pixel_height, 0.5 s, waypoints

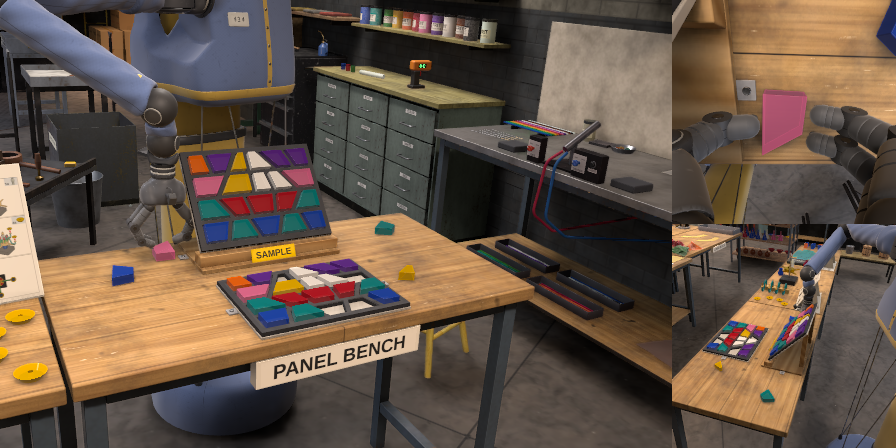R -403 658 1615, -2 100 -1, -89 -3 -45, 46, tips 0 -35 159, 15 34 160, -15 34 160. Base. Camera 693, 2 34 94, 100 -6 0

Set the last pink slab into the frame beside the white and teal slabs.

R162247022500500500501t500500500i500500501m500500500 B500500500
